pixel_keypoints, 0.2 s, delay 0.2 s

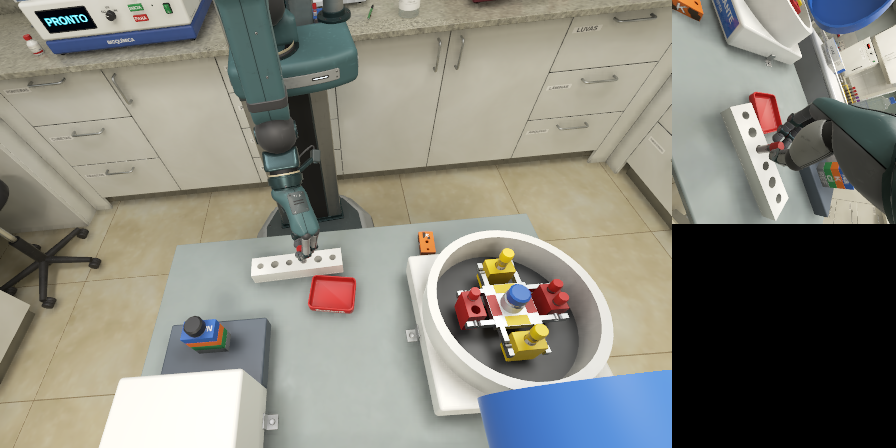R -74 49 701, -16 69 71, 48 68 -55, 10, tips 15 34 124, 24 59 125, 6 58 126. Base. Camera 669, -8 -59 -80

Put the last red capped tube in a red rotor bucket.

R472446421464511427468522434t500507498i499496499m500497499 B500500500
